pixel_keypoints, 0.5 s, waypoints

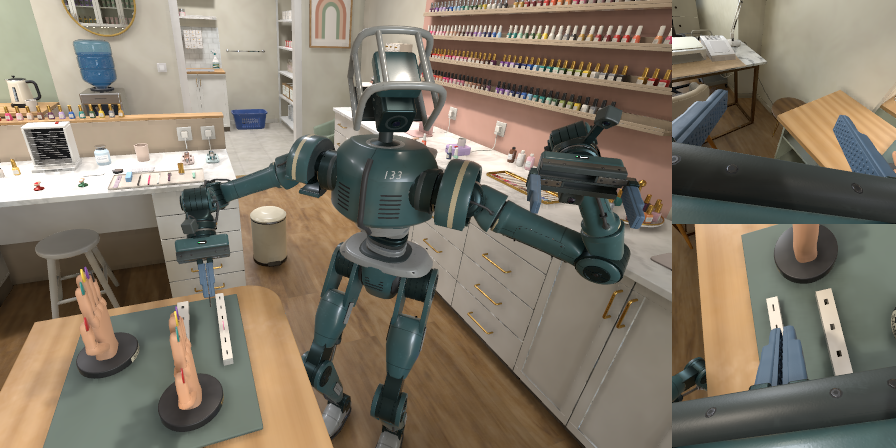R -279 149 824, 19 96 -18, -94 13 -32, 1. L 342 -19 519, -37 61 -71, -93 -18 33, 110. Base. Camera 652, 3 -89 -46

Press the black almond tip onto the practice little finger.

R338490331349582325341585327 L737414500 B500500500
